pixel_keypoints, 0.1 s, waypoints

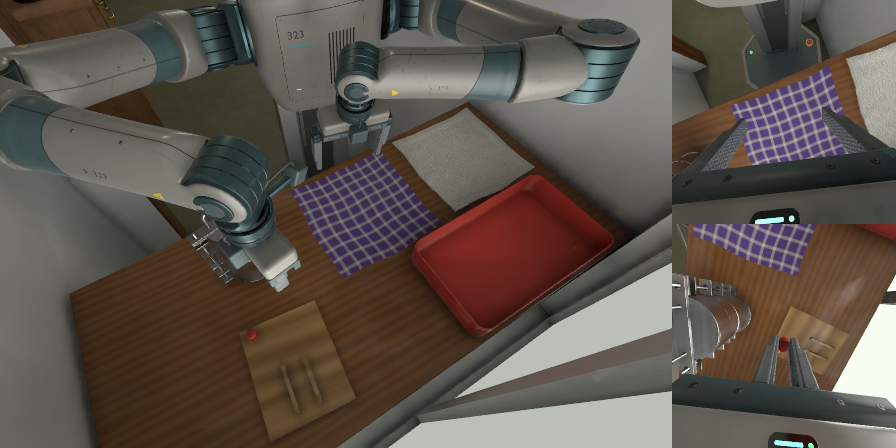R -100 88 576, 4 52 86, 65 64 -42, 19. L 27 -157 790, -4 31 95, 96 -26 12, 128. Base. Camera 1527, -3 -52 -86

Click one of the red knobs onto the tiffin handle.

R409467420425526428432539440 L515351500541385500480408500 B500501500
